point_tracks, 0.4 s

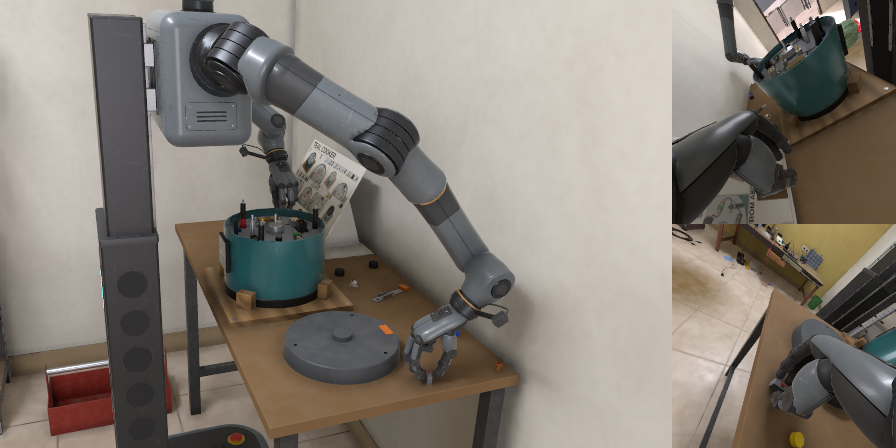R 184 289 1207, -4 94 33, -100 -2 -7, 18, tips 17 29 123, 25 64 124, 6 64 124, -13 40 67. L -161 -46 1786, -5 94 33, -52 -30 80, 22, tips 17 -28 123, 25 -66 124, 6 -66 124, -13 -41 67. Base. Camera 682, 5 -94 -33
0: (434.1, 315.4, 1.168)
1: (438.0, 370.0, 1.208)
2: (418.8, 370.0, 1.206)
3: (0.017, 0.029, 0.123)
4: (0.025, 0.064, 0.124)
5: (0.006, 0.064, 0.124)
6: (-0.013, 0.040, 0.067)
10: (280.2, 167.1, 1.747)
11: (276.2, 205.3, 1.803)
12: (282.8, 209.4, 1.770)
13: (0.017, -0.028, 0.123)
14: (0.025, -0.066, 0.124)
15: (0.006, -0.066, 0.124)
16: (-0.013, -0.041, 0.067)
base: (0.000, 0.000, 0.000)

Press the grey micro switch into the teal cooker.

0: (434.0, 315.7, 1.167)
1: (435.9, 370.3, 1.208)
2: (421.0, 370.3, 1.206)
3: (0.017, 0.034, 0.123)
4: (0.025, 0.061, 0.124)
5: (0.006, 0.060, 0.124)
6: (-0.013, 0.041, 0.067)
10: (280.1, 167.1, 1.747)
11: (276.2, 205.3, 1.803)
12: (282.8, 209.4, 1.769)
